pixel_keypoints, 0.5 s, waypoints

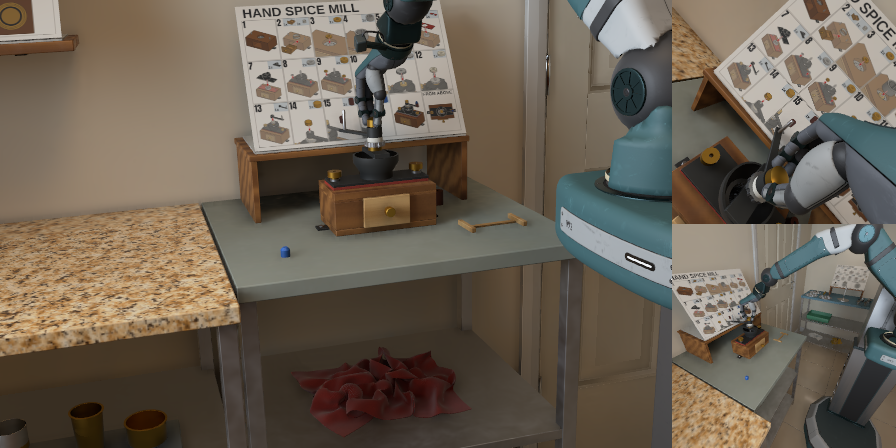R 67 -190 1493, 4 96 29, -39 -25 88, 19, tips 16 28 124, 21 62 125, 4 62 125. Base. Camera 1273, -5 -96 -28

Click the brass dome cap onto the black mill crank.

R534241500542345495529339505t500492500i500509500m500509500
